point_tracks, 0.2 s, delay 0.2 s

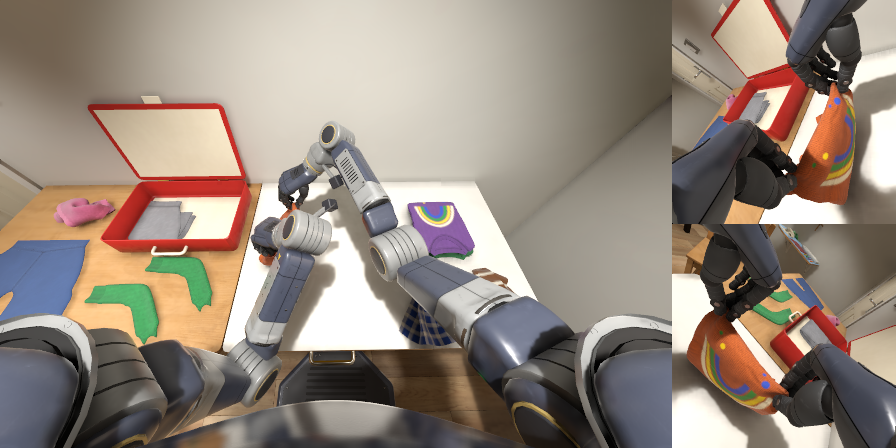R -123 -56 674, -11 56 82, -95 18 -25, 0, tips 15 42 124, 16 60 126, 3 55 125, -13 50 122, -28 53 110. L -150 57 592, -11 56 82, 77 57 -29, 0, tips 16 -37 124, 22 -50 126, 2 -46 125, -12 -47 122, -28 -49 109. Base. Head 0 54. Camera 1429, 0 -58 -81
0: (292.1, 175.1, 0.575)
1: (297.4, 203.8, 0.676)
2: (290.8, 204.8, 0.671)
3: (0.015, 0.042, 0.124)
4: (0.016, 0.060, 0.126)
5: (0.003, 0.055, 0.125)
6: (-0.013, 0.050, 0.122)
7: (-0.028, 0.053, 0.110)
10: (272.8, 218.5, 0.494)
11: (281.0, 246.8, 0.590)
12: (275.8, 242.3, 0.595)
13: (0.016, -0.037, 0.124)
14: (0.022, -0.050, 0.126)
15: (0.002, -0.046, 0.125)
16: (-0.012, -0.047, 0.122)
17: (-0.028, -0.049, 0.109)
base: (0.000, 0.000, 0.000)
head: (0.001, 0.950)

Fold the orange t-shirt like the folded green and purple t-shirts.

0: (294.0, 158.8, 0.529)
1: (297.8, 191.6, 0.631)
2: (290.6, 191.9, 0.627)
3: (0.021, 0.076, 0.104)
4: (0.020, 0.036, 0.116)
5: (0.005, 0.045, 0.120)
10: (268.3, 203.6, 0.449)
11: (275.6, 235.8, 0.546)
12: (270.7, 230.3, 0.552)
13: (0.020, -0.073, 0.105)
14: (0.018, -0.027, 0.114)
15: (0.005, -0.037, 0.120)
head: (0.003, 0.950)
